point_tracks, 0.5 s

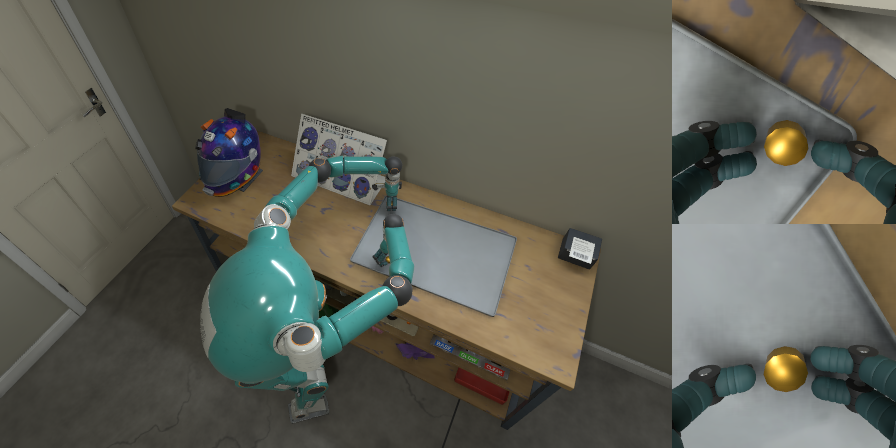R 215 144 1657, 4 62 78, -88 39 -26, 36, tips 0 -28 130, 12 25 130, -12 26 131. L 241 -90 1838, 5 62 79, -2 -79 62, 36, tips 0 27 129, 12 -26 131, -12 -26 131. Base. Camera 2211, -5 -62 -79
0: (390.3, 241.4, 1.563)
1: (394.3, 255.9, 1.664)
2: (382.4, 261.7, 1.650)
3: (0.000, -0.028, 0.130)
4: (0.012, 0.025, 0.130)
5: (-0.012, 0.026, 0.131)
10: (390.7, 184.2, 1.744)
11: (388.4, 198.1, 1.856)
12: (389.7, 207.5, 1.821)
13: (0.000, 0.027, 0.129)
14: (0.012, -0.026, 0.131)
15: (-0.012, -0.026, 0.131)
base: (0.000, 0.000, 0.000)

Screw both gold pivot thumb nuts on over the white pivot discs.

0: (390.2, 242.0, 1.566)
1: (393.6, 256.8, 1.667)
2: (383.1, 261.9, 1.654)
3: (0.000, -0.022, 0.130)
4: (0.012, 0.020, 0.130)
5: (-0.012, 0.021, 0.131)
10: (390.6, 184.7, 1.747)
11: (388.4, 199.1, 1.857)
12: (389.5, 207.5, 1.826)
13: (0.000, 0.022, 0.130)
14: (0.012, -0.021, 0.131)
15: (-0.012, -0.021, 0.131)
